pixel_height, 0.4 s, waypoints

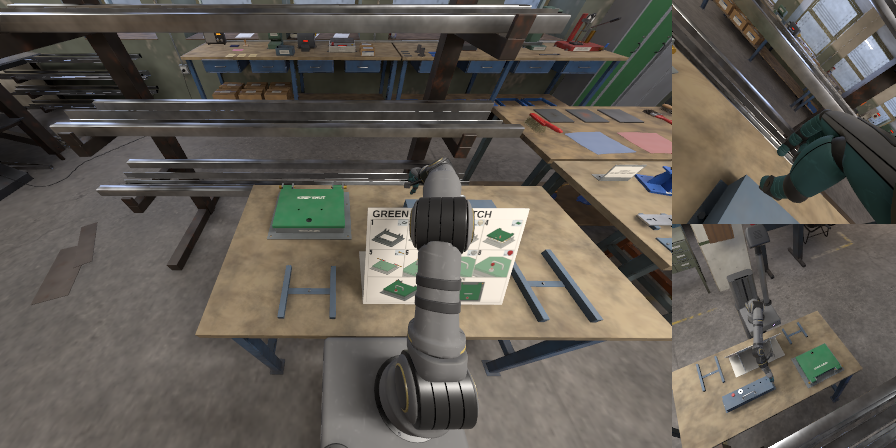R 278 535 648, 0 98 17, 0 -17 98, 17, tips 13 19 104, 13 60 105, 6 37 62. Base. Head 0 49. Camera 677, 0 75 66, 100 0 0

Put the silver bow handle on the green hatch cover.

R410187141t501500500i500500500m500500499 B500393499 E499500
